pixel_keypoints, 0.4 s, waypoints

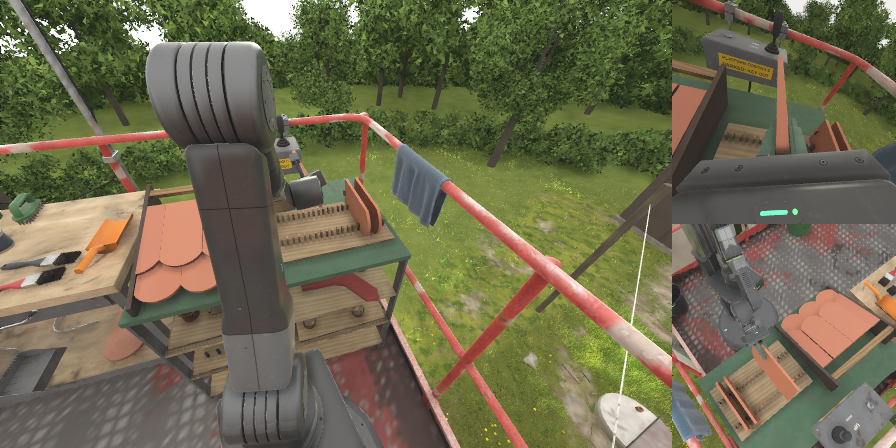R -100 -151 825, -13 -32 94, 88 -47 -3, 12. Base. Camera 693, 0 -76 -65

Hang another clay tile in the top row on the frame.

R415451477423440481426434476 B500500500
